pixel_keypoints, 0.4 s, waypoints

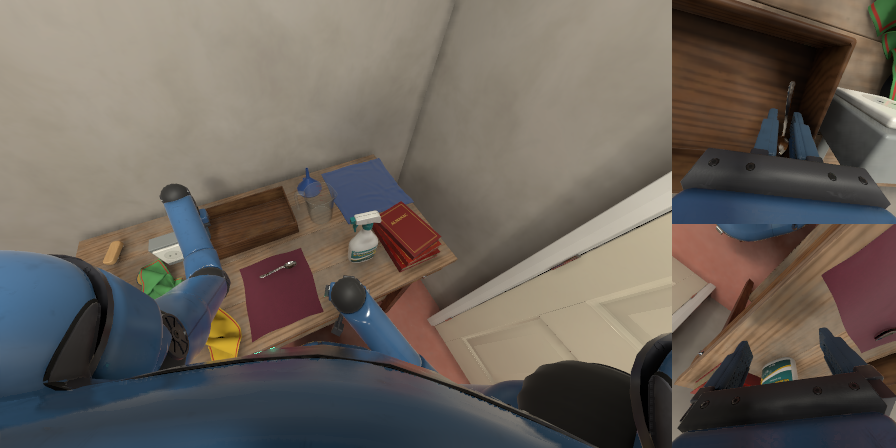R 34 214 701, 3 27 96, -99 -10 6, 94. L -507 46 860, -10 59 80, -90 30 -32, 20. Base. Camera 790, 0 -56 -83

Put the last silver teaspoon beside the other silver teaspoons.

R510602500 L359496533365525530376520529 B500500500
